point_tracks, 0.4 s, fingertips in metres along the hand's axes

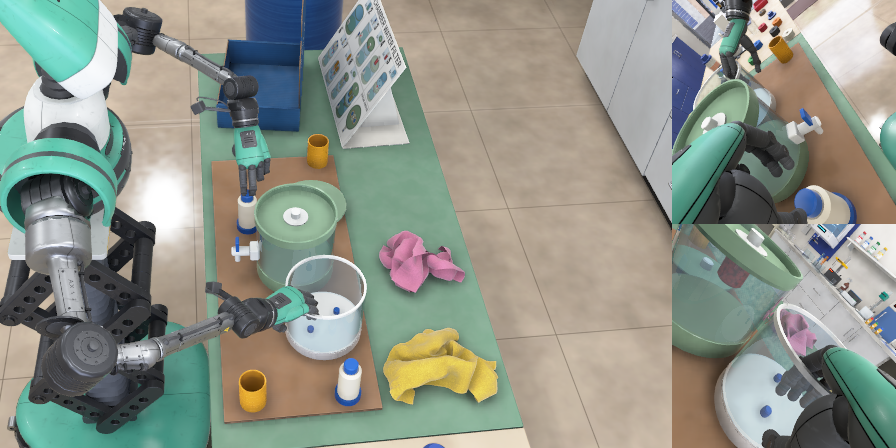R -94 198 1775, 15 53 83, 66 -68 32, 37, tips 15 22 124, 21 73 125, 4 76 125, -12 75 122, -28 77 109. L -211 -96 1969, -5 69 72, -26 -71 66, 39, tips 15 -20 125, 24 -73 125, 7 -74 125, -10 -41 66, -21 -39 59. Base. Camera 1536, 5 -69 -72
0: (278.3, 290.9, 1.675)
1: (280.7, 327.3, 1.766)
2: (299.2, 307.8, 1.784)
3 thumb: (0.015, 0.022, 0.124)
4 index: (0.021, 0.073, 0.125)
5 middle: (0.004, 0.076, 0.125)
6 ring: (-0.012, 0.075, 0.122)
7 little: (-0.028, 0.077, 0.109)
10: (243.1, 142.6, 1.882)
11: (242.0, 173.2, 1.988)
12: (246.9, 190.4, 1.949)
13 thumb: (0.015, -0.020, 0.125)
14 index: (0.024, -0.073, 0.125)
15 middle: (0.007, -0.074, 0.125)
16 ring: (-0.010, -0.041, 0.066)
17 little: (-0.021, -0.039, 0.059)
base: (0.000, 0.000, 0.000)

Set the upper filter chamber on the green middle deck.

0: (278.3, 291.0, 1.675)
1: (280.4, 327.8, 1.766)
2: (299.5, 307.6, 1.785)
3 thumb: (0.015, 0.020, 0.125)
4 index: (0.021, 0.074, 0.125)
5 middle: (0.004, 0.074, 0.126)
6 ring: (-0.012, 0.074, 0.122)
10: (243.0, 142.6, 1.882)
11: (242.0, 173.2, 1.988)
12: (246.9, 190.4, 1.949)
13 thumb: (0.015, -0.019, 0.124)
14 index: (0.025, -0.074, 0.125)
15 middle: (0.006, -0.074, 0.125)
16 ring: (-0.010, -0.041, 0.065)
